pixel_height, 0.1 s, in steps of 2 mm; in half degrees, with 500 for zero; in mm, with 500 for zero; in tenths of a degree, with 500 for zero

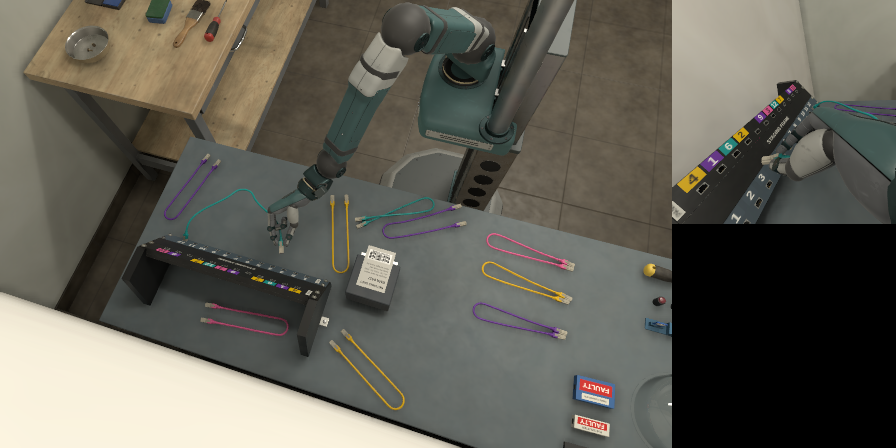R -198 1107 408, -10 55 -83, -99 2 13, 1, tips 15 36 124, 16 59 126, 7 45 64. Base. Camera 2090, -5 93 38, 100 5 0

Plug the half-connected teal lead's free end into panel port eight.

R270239493501503498499t501508498i501492498m500500500 B500500500
